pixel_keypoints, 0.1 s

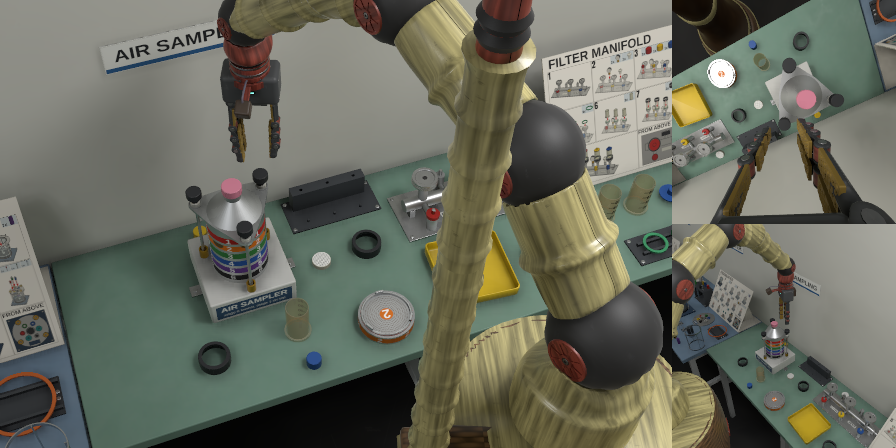R -137 -136 1597, -1 62 78, -100 -4 2, 42. Base. Camera 1500, 1 -62 -78

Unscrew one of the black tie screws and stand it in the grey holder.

R418317513439392512404389512 B500500500
